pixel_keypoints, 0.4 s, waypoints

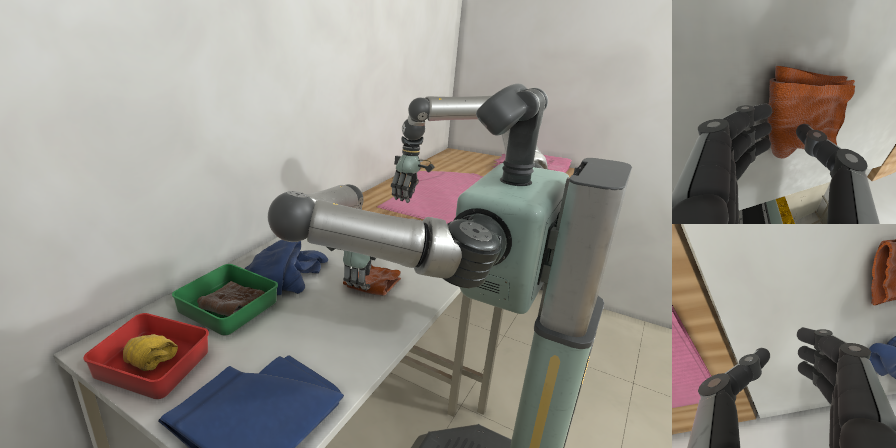R 247 -101 1631, -6 93 35, -64 24 -73, 32, tips 0 -26 145, 23 23 147, 0 24 146, -23 23 147. L 81 158 1377, 17 71 68, 44 -68 59, 28, tips 0 24 145, 23 -22 146, 0 -22 147, -23 -22 146. Base. Camera 764, 0 -91 -41

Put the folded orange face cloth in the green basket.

R572406500571454498566458503t500500500i500500500m500500500r500500500 L521550512529582509524596513t500500500i500500500m500500500r500499500 B500500500
